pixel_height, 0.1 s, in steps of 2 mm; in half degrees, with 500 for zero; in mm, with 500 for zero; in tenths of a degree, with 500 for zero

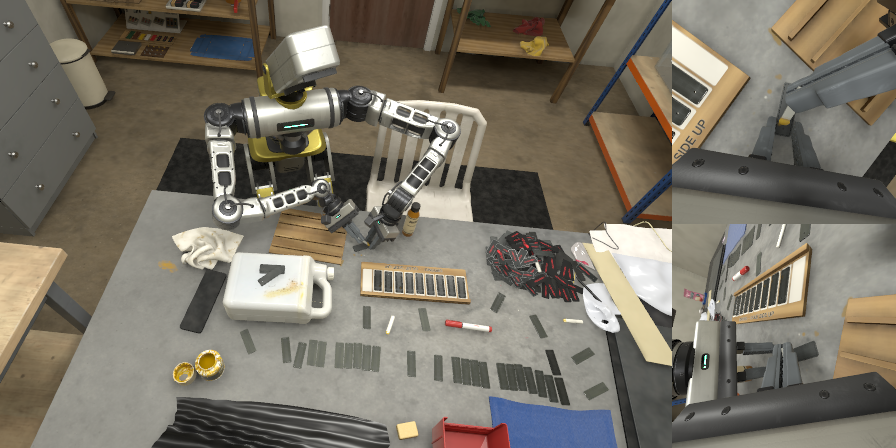R 126 1097 744, 66 58 -48, -74 62 -27, 1. L 167 1133 753, -32 94 -12, -34 0 94, 23. Base. Camera 1848, 4 81 59, 100 -4 0

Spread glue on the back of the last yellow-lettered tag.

R363237374501499500499 L370242357500500500491 B500500500
